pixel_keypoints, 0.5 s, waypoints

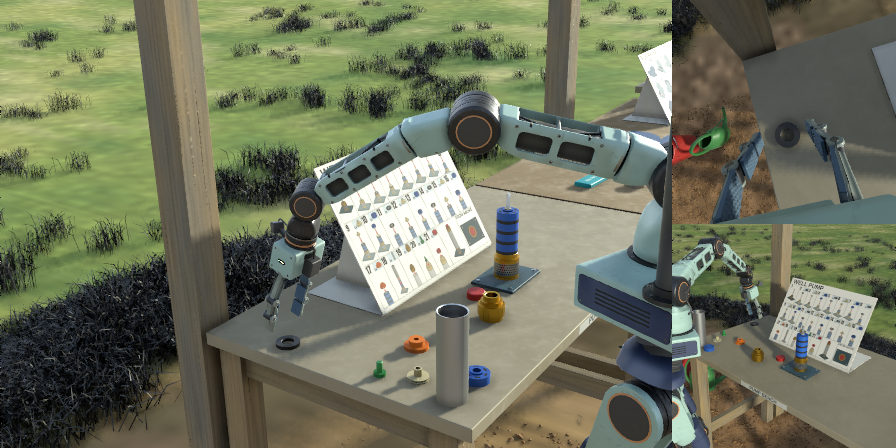R -108 187 1755, -20 84 51, 62 -29 73, 74. Base. Camera 1656, -4 -94 -35

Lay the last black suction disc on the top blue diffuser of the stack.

R459592509440669516458652502 B500500500
